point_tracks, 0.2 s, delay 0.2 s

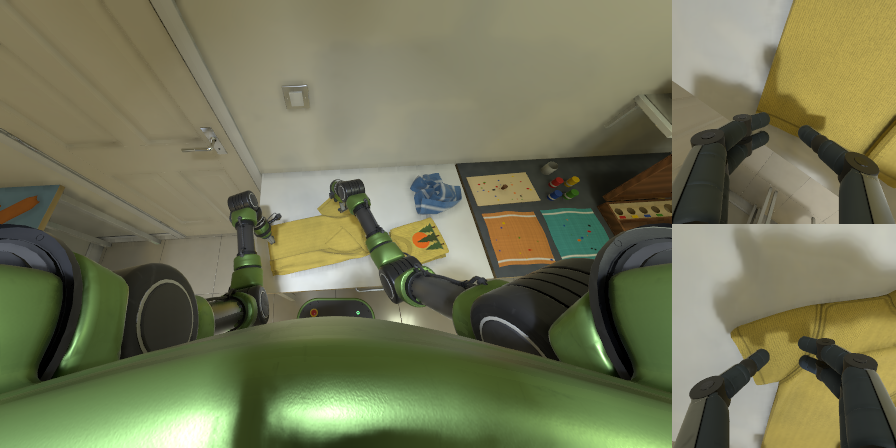R 13 -91 1007, -1 36 93, 54 79 -29, 31, tips 0 -25 146, 12 24 147, -12 24 147. L -287 36 958, -6 20 98, 50 85 -15, 31, tips 0 24 145, 12 -24 147, -12 -24 147. Base. Head 0 66. Camera 1724, 0 -40 -91
0: (338.6, 189.5, 0.895)
1: (334.8, 198.5, 1.015)
2: (341.1, 207.1, 1.000)
3: (0.000, -0.025, 0.146)
4: (0.012, 0.024, 0.147)
5: (-0.012, 0.024, 0.147)
10: (260.4, 226.3, 0.841)
11: (270.7, 236.6, 0.955)
12: (265.2, 226.4, 0.962)
13: (0.000, 0.024, 0.145)
14: (0.012, -0.024, 0.147)
15: (-0.012, -0.024, 0.147)
base: (0.000, 0.000, 0.000)
head: (-0.001, 1.152)

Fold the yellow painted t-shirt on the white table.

0: (332.9, 181.5, 0.930)
1: (330.2, 192.3, 1.049)
2: (336.0, 200.5, 1.031)
10: (260.0, 220.8, 0.861)
11: (270.8, 232.9, 0.972)
12: (265.0, 223.4, 0.982)
13: (0.000, 0.025, 0.146)
